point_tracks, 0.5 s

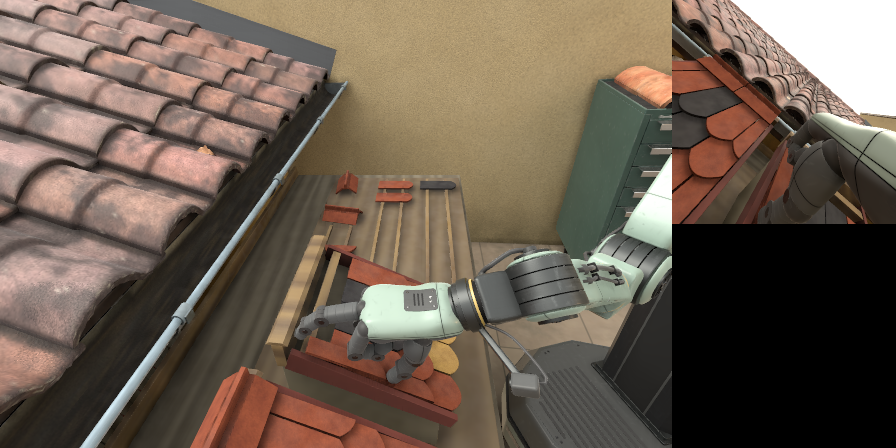R 34 197 518, -39 69 60, -91 -38 -16, 81, tips 20 -1 149, 27 50 76, 6 149 146, -13 45 71. Base. Camera 1468, -10 -83 -55
0: (401.1, 314.9, 0.446)
1: (390.3, 371.2, 0.526)
2: (326.4, 348.9, 0.510)
3: (0.020, -0.001, 0.149)
4: (0.027, 0.050, 0.076)
5: (0.006, 0.149, 0.146)
6: (-0.013, 0.045, 0.071)
base: (0.000, 0.000, 0.000)

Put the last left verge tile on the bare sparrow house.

0: (405.7, 315.8, 0.443)
1: (383.5, 369.3, 0.526)
2: (323.1, 342.9, 0.503)
3: (0.019, -0.002, 0.148)
4: (0.027, 0.050, 0.077)
5: (0.006, 0.148, 0.146)
